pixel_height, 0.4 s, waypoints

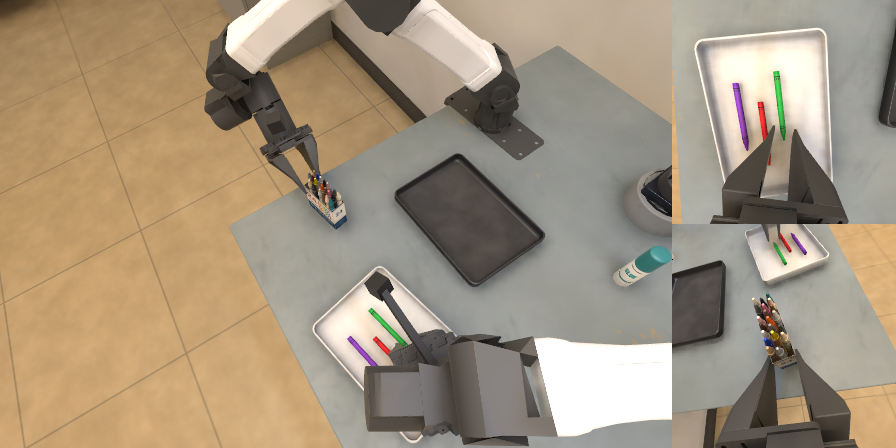R -103 548 371, 37 69 -63, -86 0 -51, 29. L 38 570 107, -12 96 24, 91 1 41, 24. Camera 604, -10 88 47, 99 11 0

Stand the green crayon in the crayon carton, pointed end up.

R310182055500500500499 L404343022500500501481
